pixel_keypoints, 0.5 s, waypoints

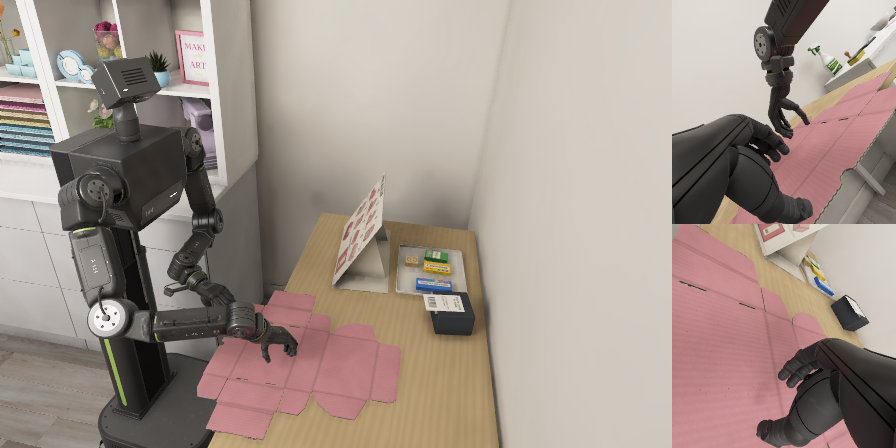R -158 351 1252, 1 89 46, 78 -29 55, 45, tips 13 11 105, 17 68 105, 3 68 105, -10 68 102, -23 70 92. L -333 269 1355, 43 89 14, -69 23 69, 50, tips 13 -8 105, 17 -71 105, 3 -71 105, -10 -71 102, -23 -72 92. Base. Camera 979, 3 -87 -50

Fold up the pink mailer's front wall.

R438640500430701498452684502t500500500i500500500m500500500r500500500 L367582499379637502393633497t500500500i500500500m500499500r500500500l500499500 B500500500
